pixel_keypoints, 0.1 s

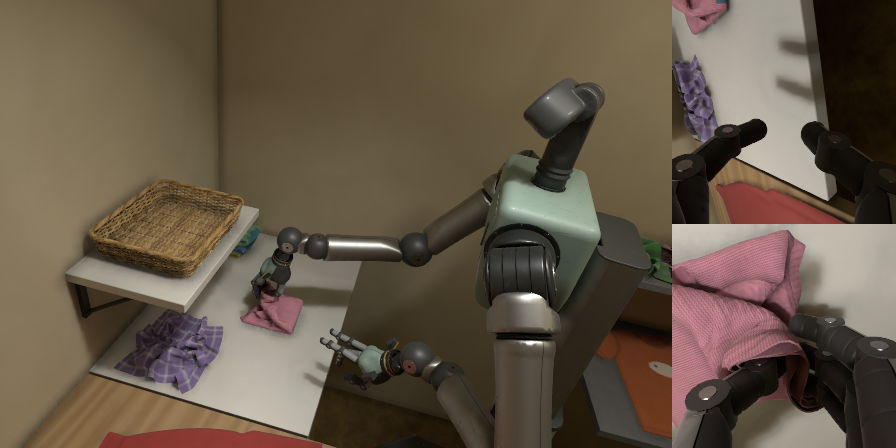R -219 218 1410, -38 73 56, -82 -55 16, 0, tips 0 -2 144, 23 13 147, 0 13 149, -23 13 147. L 23 378 1168, -69 31 65, 48 87 9, 24, tips 0 22 145, 23 -99 132, 0 -20 146, -23 -102 129. Base. Camera 1833, 13 -84 -53

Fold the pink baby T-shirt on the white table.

R441565498431606499426600500t500513493i500500500m500483493r500500500 L542708500513728500503703500t500500500i500496496m500500500r500500500 B500500500
